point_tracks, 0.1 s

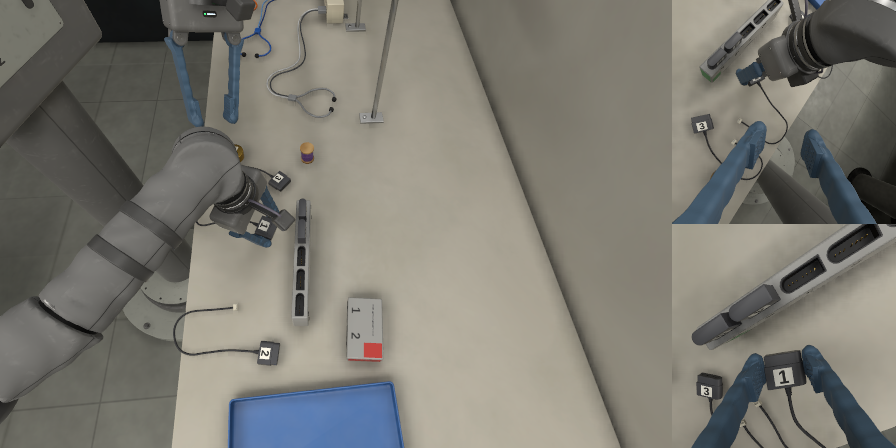R -132 7 700, 14 33 93, -35 90 -27, 39. L -193 -173 571, -9 83 55, -80 27 -53, 38. Camera 1499, 4 -46 -89
0: (243.2, 202.6, 0.588)
1: (272.6, 213.1, 0.708)
2: (260.3, 240.4, 0.692)
10: (203.8, 27.2, 0.505)
11: (193.8, 115.2, 0.555)
12: (230.0, 111.2, 0.586)

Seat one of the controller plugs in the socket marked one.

0: (239.1, 203.9, 0.578)
1: (269.0, 213.6, 0.697)
2: (254.7, 235.0, 0.688)
10: (204.1, 27.0, 0.506)
11: (194.4, 115.3, 0.554)
12: (229.8, 110.9, 0.588)
